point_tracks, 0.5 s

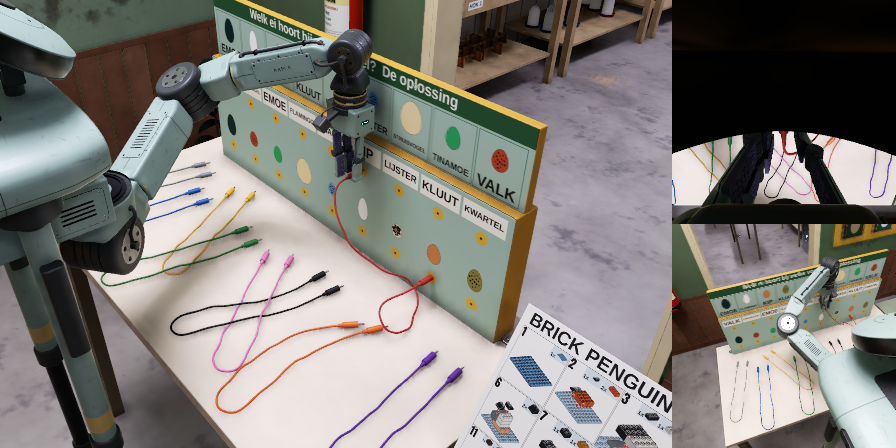R 29 -111 1355, 2 82 58, 64 43 -63, 26. Base. Camera 922, 0 -82 -58
0: (349.3, 114.4, 1.285)
1: (342.2, 164.0, 1.369)
2: (357.0, 172.6, 1.340)
base: (0.000, 0.000, 0.000)

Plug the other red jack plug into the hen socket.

0: (347.5, 117.7, 1.287)
1: (342.1, 166.2, 1.373)
2: (356.9, 174.9, 1.345)
